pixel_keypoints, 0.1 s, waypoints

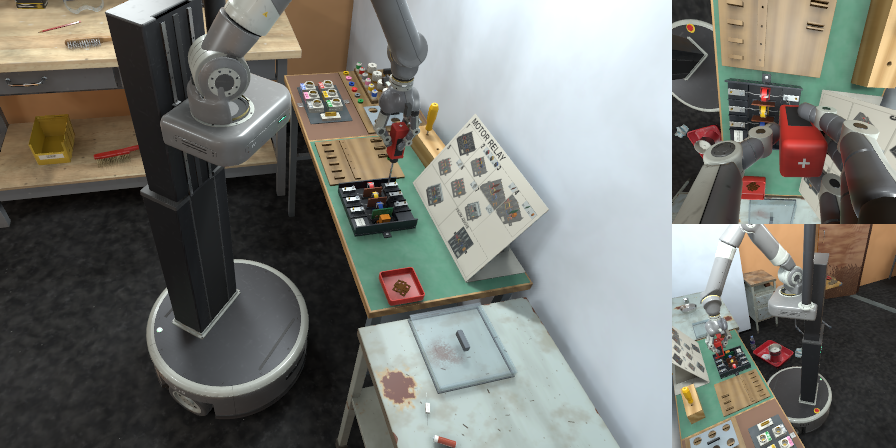R 169 -252 1455, -4 68 73, 95 -20 25, 35, tips 0 -15 178, 30 25 181, 0 44 182, -30 11 178. Base. Camera 1081, 9 -69 -72

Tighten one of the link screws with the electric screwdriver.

R560324506549377507562374504t500521491i499496499m500471494r500499500 B500500500
